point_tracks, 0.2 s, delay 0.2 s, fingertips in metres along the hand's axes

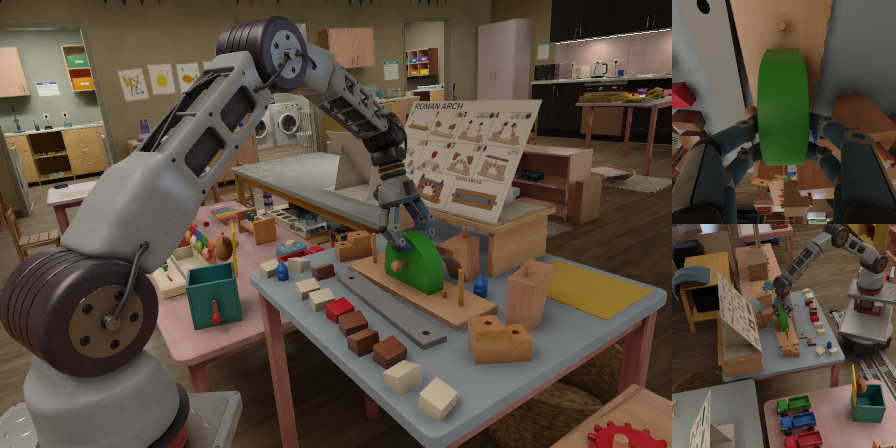R 168 41 976, 26 97 1, 85 -23 48, 38, tips 18 -26 146, 18 27 146, -18 27 146, -18 -27 146. Base. Camera 472, -9 -95 -31
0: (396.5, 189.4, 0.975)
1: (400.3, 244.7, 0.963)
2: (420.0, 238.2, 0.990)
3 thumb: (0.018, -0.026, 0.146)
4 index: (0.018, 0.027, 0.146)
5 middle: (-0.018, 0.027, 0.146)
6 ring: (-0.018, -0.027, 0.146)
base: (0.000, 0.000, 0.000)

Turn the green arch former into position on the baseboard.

0: (396.5, 189.4, 0.975)
1: (400.0, 244.8, 0.962)
2: (420.3, 238.1, 0.991)
3 thumb: (0.018, -0.028, 0.146)
4 index: (0.018, 0.028, 0.146)
5 middle: (-0.018, 0.028, 0.146)
6 ring: (-0.018, -0.028, 0.146)
